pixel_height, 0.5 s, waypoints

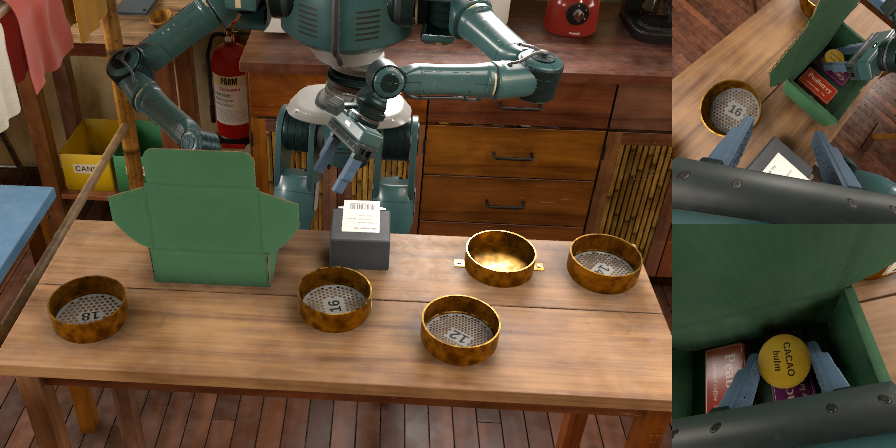R -277 960 1258, -4 79 -61, -100 0 7, 56. L -7 789 1259, -48 85 -24, -44 1 90, 70. Base. Camera 1010, 0 58 81, 100 -1 0

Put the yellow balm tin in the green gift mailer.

R195255031500501500492 L329175221
